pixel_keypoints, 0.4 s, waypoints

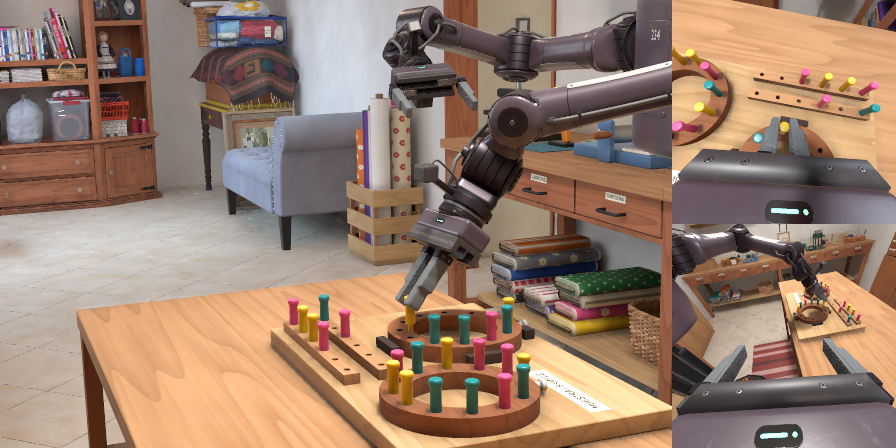R 184 -207 1871, 25 56 -79, -97 13 -22, 110. L 98 98 1400, -54 84 -11, -43 -16 89, 14. Camera 1303, -3 -98 -19

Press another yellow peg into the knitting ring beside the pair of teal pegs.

R581278500637318500568329500 L620506501570617497576622506
